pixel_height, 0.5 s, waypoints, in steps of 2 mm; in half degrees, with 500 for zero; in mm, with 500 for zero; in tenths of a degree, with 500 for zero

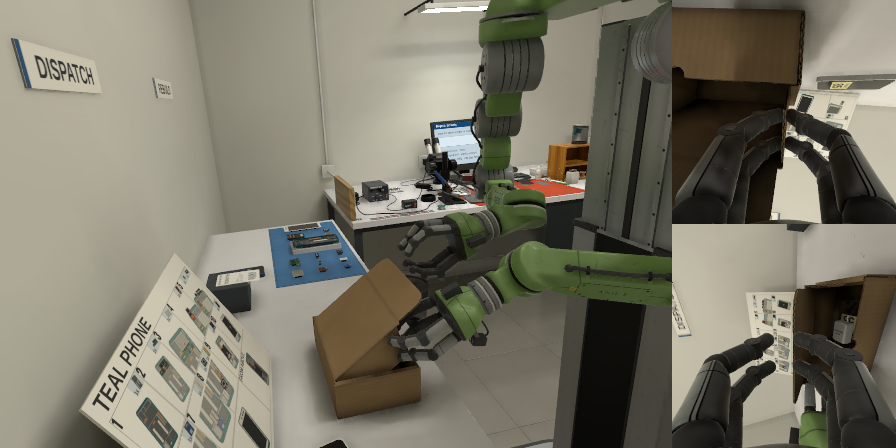R 122 307 745, -95 26 -19, 25 97 5, 20, tips 18 -18 147, 18 18 147, -18 18 147, -18 -18 147. L 76 404 599, -90 43 -11, 15 5 -99, 0, tips 18 8 147, 18 -7 146, -18 -7 146, -18 7 146. Base. Camera 1320, -2 29 96, 100 8 0

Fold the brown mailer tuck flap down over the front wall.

R404261501500500500495t500504498i500494498m500494498r500506498 L398345457500500499500t501483491i500522488m500521489r500480490 B500500500
